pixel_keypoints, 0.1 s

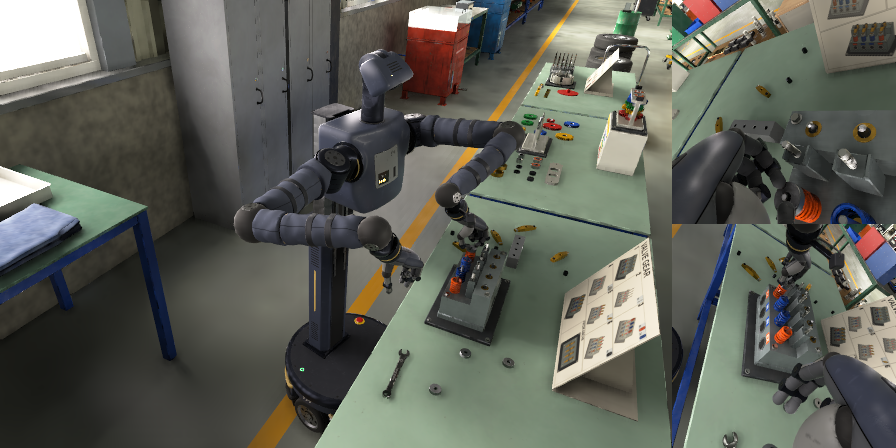R 150 147 1168, -2 85 52, 79 -30 53, 36, tips 14 21 125, 24 72 125, 6 72 125, -10 40 66, -21 39 60. L 421 76 1489, -2 85 52, -95 15 -27, 5, tips 17 -32 106, 18 -62 108, 6 -43 74, -10 -40 67, -21 -39 59. Base. Camera 1823, 3 -85 -53

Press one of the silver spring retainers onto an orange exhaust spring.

R564527500550595498569581502t500501500i500499500m500500500r500500500l500500500 L639489504628540503638537505t500500500i500500501m500500499r500500499l500500500 B500500500
